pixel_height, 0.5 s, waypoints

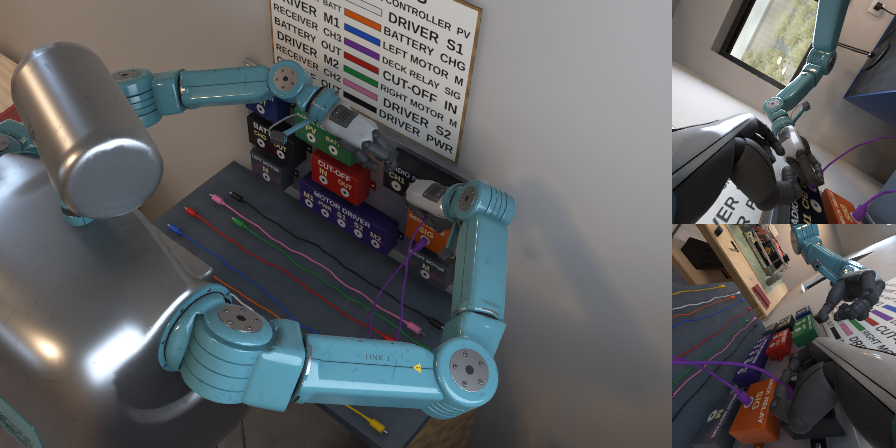R 163 1043 950, 10 93 34, -70 -18 69, 0, tips 19 36 106, 20 53 107, 6 44 64. L 88 949 973, 59 78 -19, -53 55 64, 10, tips 17 -29 106, 17 -65 108, 7 -43 75. Base. Camera 1308, 0 74 67, 100 0 0

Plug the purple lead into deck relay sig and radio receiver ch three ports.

R427217265500501500500t499504499i500497499m500500500 L386170358500500500499t500500500i500500500m500500499 B500500500
